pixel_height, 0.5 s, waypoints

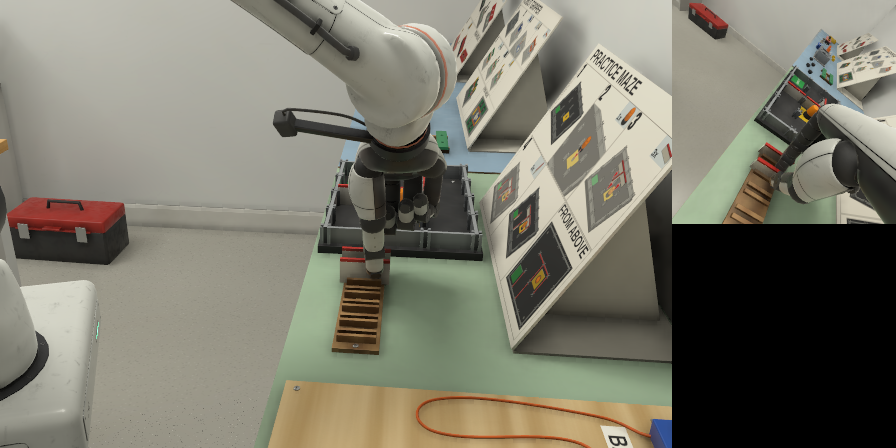R 51 398 778, 0 100 -1, 10 1 100, 0, tips 21 56 177, 23 80 179, 9 62 105, -14 57 94, -30 56 85. Camera 442, 0 41 91, 100 -1 0

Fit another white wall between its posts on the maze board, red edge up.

R375204106502502499500t502518493i503482493m500499491r500500492l501501493
